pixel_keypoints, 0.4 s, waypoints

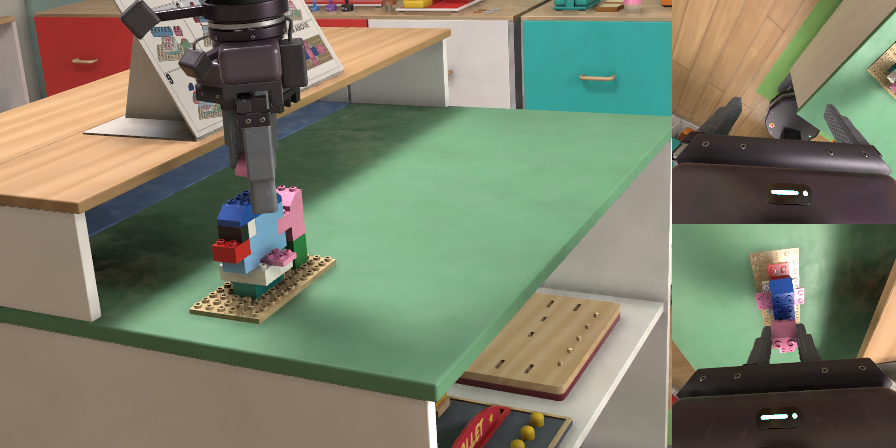R -97 -75 1303, 3 89 45, -89 -18 42, 31. L -63 -41 955, 8 94 33, -8 -33 94, 110. Base. Camera 519, -8 -94 -33

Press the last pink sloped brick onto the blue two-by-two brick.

R405282497420430503405426492 L412219501 B500500500
